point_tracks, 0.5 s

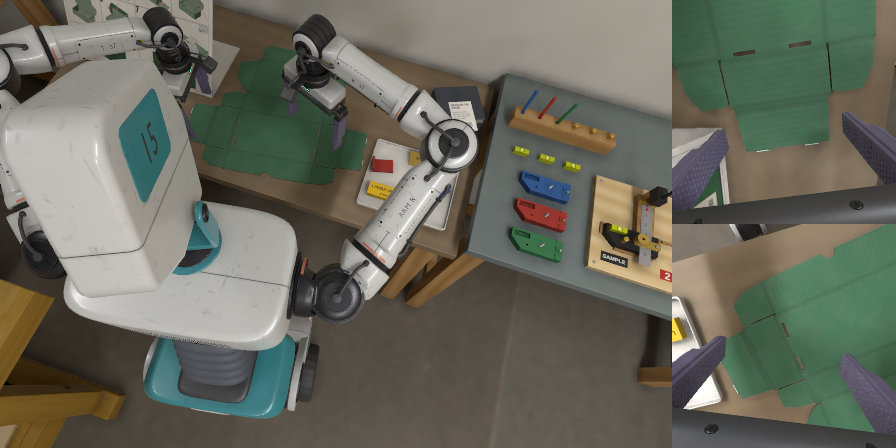R -51 -230 944, -5 36 93, -74 -64 21, 128. L -354 -290 1032, -5 36 93, -18 91 -36, 128. Base. Camera 929, 5 -36 -93
0: (313.5, 90.7, 0.832)
1: (336.9, 143.7, 0.929)
2: (290.6, 106.8, 0.959)
10: (182.9, 77.3, 0.921)
11: (188.0, 134.0, 1.005)
12: (205.4, 87.1, 1.059)
base: (0.000, 0.000, 0.000)

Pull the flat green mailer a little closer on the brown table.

0: (329.2, 88.0, 0.835)
1: (341.8, 146.9, 0.925)
2: (313.3, 99.0, 0.969)
10: (182.7, 77.4, 0.920)
11: (188.0, 134.1, 1.005)
12: (205.4, 87.1, 1.059)
